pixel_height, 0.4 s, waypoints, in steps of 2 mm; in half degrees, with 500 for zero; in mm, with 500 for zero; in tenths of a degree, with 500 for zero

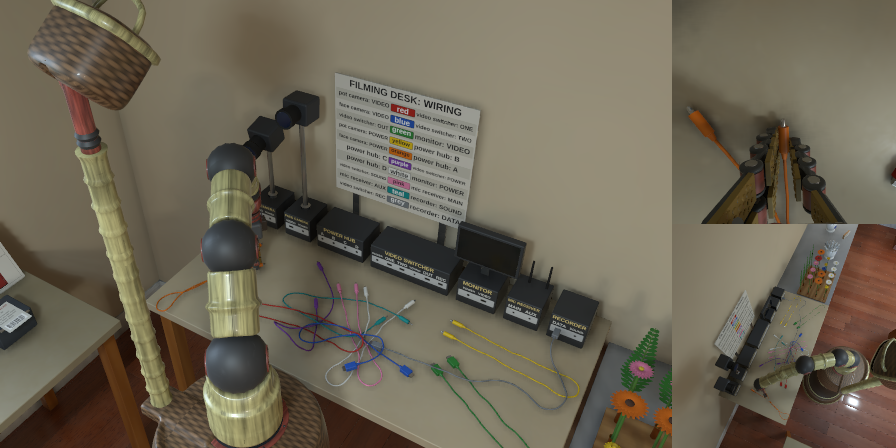R -267 1384 1535, 0 100 0, 33 0 -94, 11. Base. Camera 2271, -1 63 78, 100 1 0

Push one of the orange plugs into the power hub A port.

R264245474501483500489 B500500500
